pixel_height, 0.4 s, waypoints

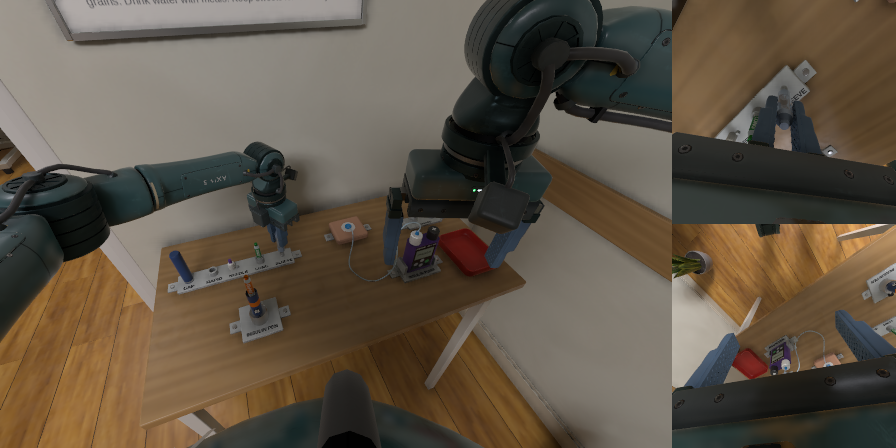R 123 243 217, 0 100 0, -100 0 3, 110. L -136 476 472, 0 100 1, 79 0 -61, 16. Base. Camera 545, 0 67 74, 100 0 0

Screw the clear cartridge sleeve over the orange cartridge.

R441253301 L272214151499443499495 B500500500
